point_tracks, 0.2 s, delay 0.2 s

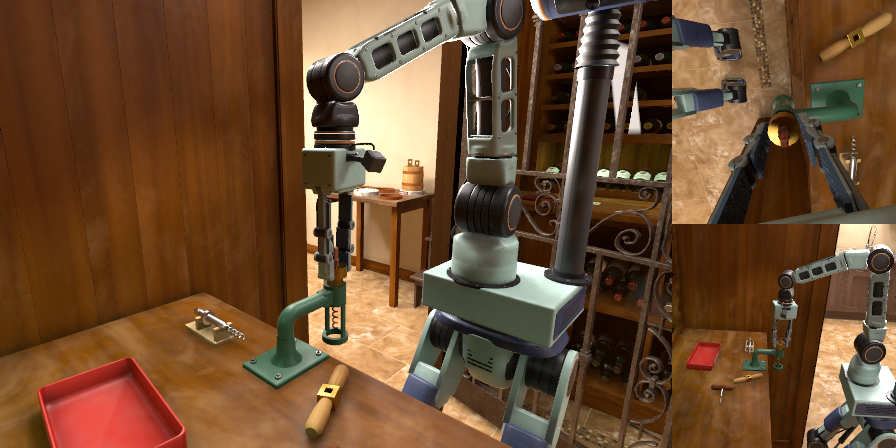R -2 62 642, 0 98 22, -54 18 -82, 39. Base. Camera 338, 0 -97 -23
0: (334.0, 187.3, 0.615)
1: (343.4, 256.4, 0.666)
2: (323.9, 266.0, 0.617)
base: (0.000, 0.000, 0.000)

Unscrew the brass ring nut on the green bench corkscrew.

0: (334.0, 187.3, 0.615)
1: (328.7, 256.5, 0.664)
2: (338.6, 265.5, 0.620)
